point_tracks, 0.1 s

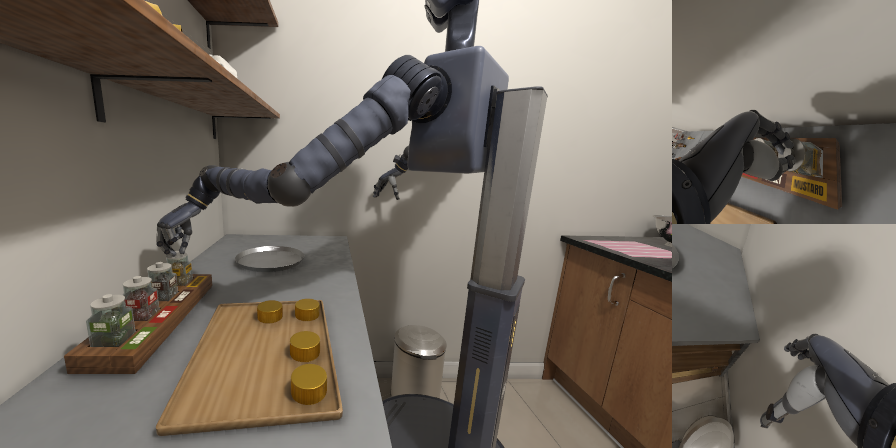R 232 -129 1393, -3 98 22, -78 -16 61, 96, tips 15 -12 123, 21 106 124, 4 106 125, -13 107 122, -28 104 102. L -439 72 829, -2 98 22, 82 -10 56, 7, tips 16 -35 124, 24 -58 125, 7 -57 125, -10 -43 56, -22 -42 51. Base. Camera 395, 2 -98 -22
0: (386.7, 168.7, 1.367)
1: (396.4, 196.3, 1.357)
2: (374.3, 193.8, 1.428)
3: (0.015, -0.012, 0.123)
4: (0.021, 0.106, 0.124)
5: (0.004, 0.106, 0.125)
6: (-0.013, 0.107, 0.122)
7: (-0.028, 0.104, 0.102)
10: (171.7, 206.1, 0.802)
11: (181.3, 248.4, 0.836)
12: (170.1, 249.9, 0.821)
13: (0.016, -0.035, 0.124)
14: (0.024, -0.058, 0.125)
15: (0.007, -0.057, 0.125)
16: (-0.010, -0.043, 0.056)
17: (-0.022, -0.042, 0.051)
base: (0.000, 0.000, 0.000)

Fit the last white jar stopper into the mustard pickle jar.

0: (386.7, 168.8, 1.367)
1: (396.3, 196.4, 1.357)
2: (374.3, 193.9, 1.428)
10: (171.7, 206.5, 0.803)
11: (179.8, 249.0, 0.835)
12: (171.7, 250.1, 0.823)
13: (0.016, -0.042, 0.122)
14: (0.023, -0.055, 0.124)
15: (0.007, -0.053, 0.123)
16: (-0.010, -0.044, 0.056)
